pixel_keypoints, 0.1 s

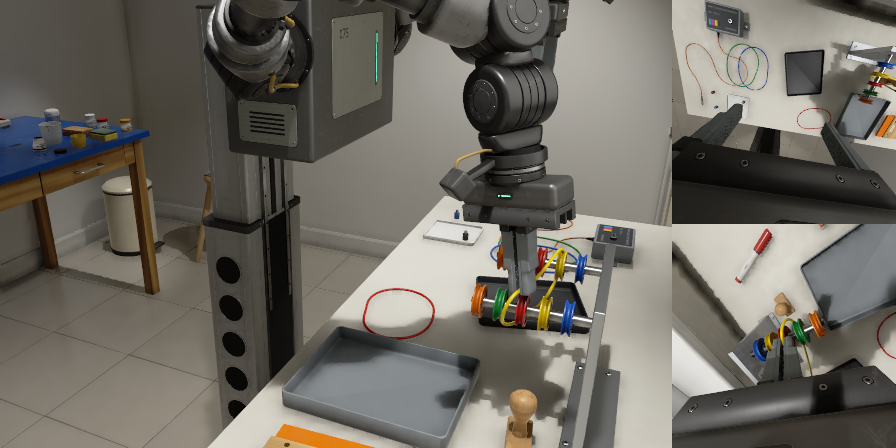R 210 66 713, 14 96 25, -71 -8 70, 2. L 324 -228 1007, 1 93 37, -45 33 -83, 110. Camera 528, -1 -93 -37

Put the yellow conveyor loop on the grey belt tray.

R676424519689577520675574515 L710167500
